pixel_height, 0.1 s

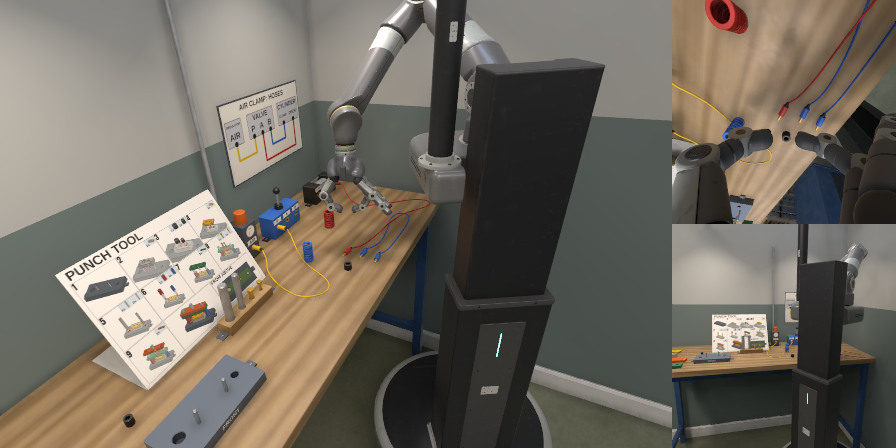R 1 559 1050, -2 99 -17, 99 0 -15, 26, tips 0 -26 158, 30 123 159, 0 24 160, -30 125 157. Base. Camera 693, -3 50 87, 100 6 0

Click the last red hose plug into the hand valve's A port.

R347226088498484501499t500499500i500502498m500500500r500500500 B500500500
